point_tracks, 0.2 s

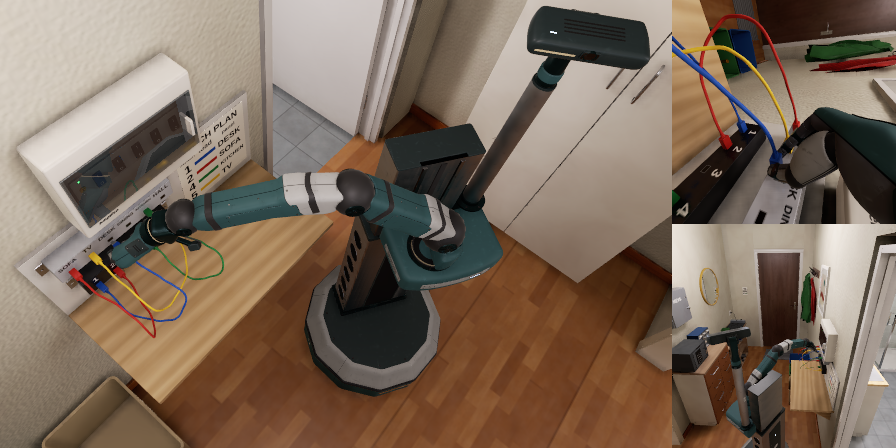R -506 59 1197, -60 -7 80, -62 67 -41, 4, tips 15 32 124, 16 58 126, 7 45 63. Base. Camera 1373, 11 -48 -87
0: (134.0, 254.2, 1.102)
1: (123.6, 244.4, 1.202)
2: (115.4, 251.5, 1.192)
3: (0.015, 0.032, 0.124)
4: (0.016, 0.058, 0.126)
5: (0.007, 0.045, 0.063)
base: (0.000, 0.000, 0.000)

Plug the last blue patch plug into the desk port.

0: (132.8, 253.4, 1.103)
1: (121.6, 244.2, 1.202)
2: (114.9, 250.1, 1.194)
3: (0.016, 0.043, 0.121)
4: (0.018, 0.047, 0.122)
5: (0.007, 0.045, 0.062)
